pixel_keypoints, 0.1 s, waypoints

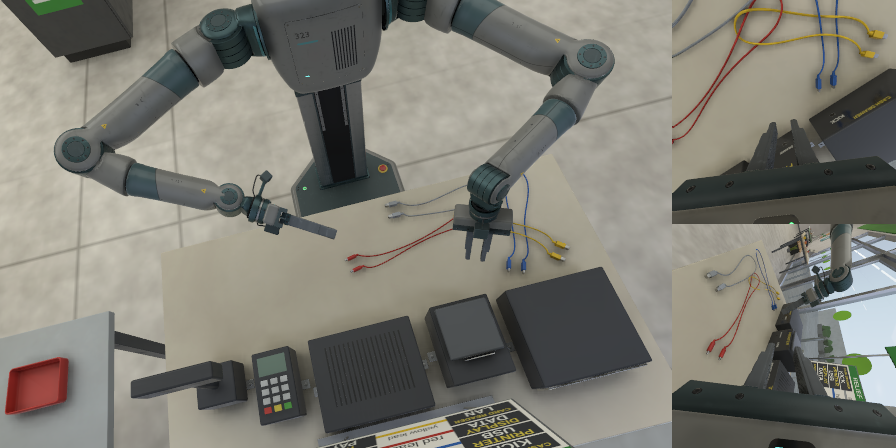R -14 22 1013, 94 31 13, 12 4 -99, 36. L 367 80 1062, 15 64 75, 95 11 -29, 26. Base. Camera 2010, -10 -40 -91

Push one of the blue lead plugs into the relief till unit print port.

R460488521503511509501526516 L643504499646545506627541504 B500499499
